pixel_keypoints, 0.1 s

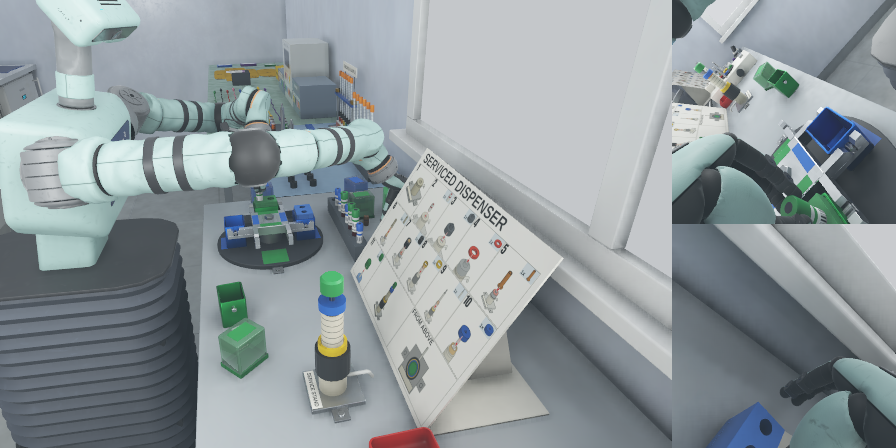R 151 -12 1032, 0 89 45, 100 2 -5, 79, tips 12 -7 104, 18 83 106, 3 86 105. L -188 -91 1139, 1 90 45, -23 -43 87, 11, tips 13 -26 104, 18 -50 105, 4 -49 105. Base. Camera 544, -1 -89 -45

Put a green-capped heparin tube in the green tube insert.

R571417502546494502588495502t500507500i500499499m500494500 L417371500421440496422445504t501494498i500505499m500502499 B500500500
